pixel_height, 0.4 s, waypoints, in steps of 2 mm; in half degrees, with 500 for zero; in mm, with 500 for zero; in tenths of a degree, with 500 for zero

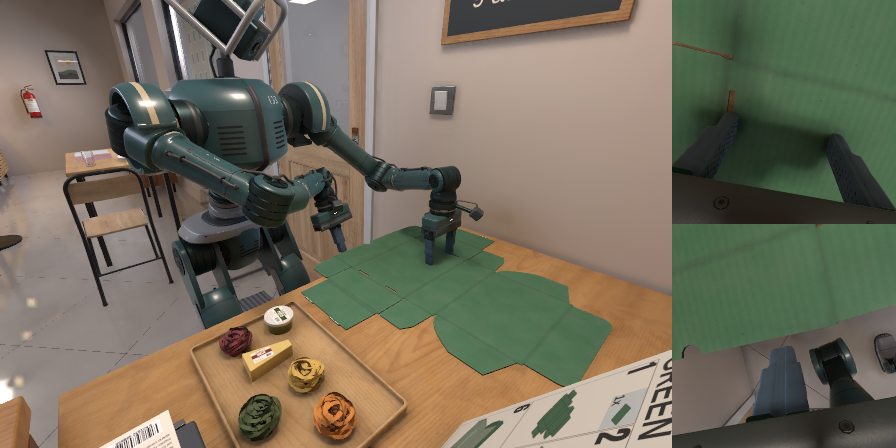R 8 430 821, 29 93 -20, -78 12 -61, 0. L 272 420 748, 4 100 -4, -78 0 -63, 80. Base. Camera 1235, -1 40 92, 100 2 0

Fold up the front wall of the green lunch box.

R346251400503499502501 L436257401501500500501 B500500500
